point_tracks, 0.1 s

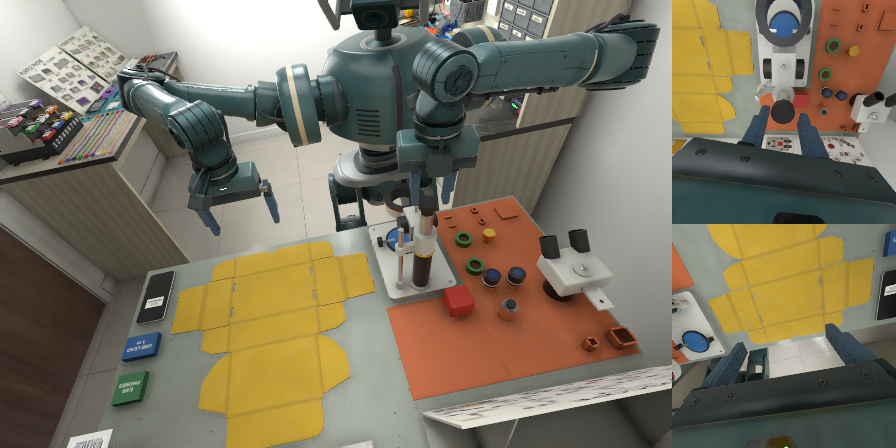R -178 -4 618, 14 67 73, -98 21 0, 110. L 161 -47 537, 13 68 72, 99 -5 -14, 40. Base. Camera 667, -14 -67 -73
0: (219.9, 173.0, 0.531)
1: (276.9, 214.4, 0.618)
2: (212.2, 227.9, 0.617)
10: (436.0, 133.7, 0.450)
11: (447.2, 194.5, 0.533)
12: (411.2, 196.6, 0.541)
base: (0.000, 0.000, 0.000)

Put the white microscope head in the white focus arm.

0: (219.8, 173.0, 0.531)
1: (276.9, 214.3, 0.618)
2: (212.2, 227.9, 0.618)
10: (449.5, 124.7, 0.438)
11: (458.0, 186.4, 0.524)
12: (422.5, 192.6, 0.526)
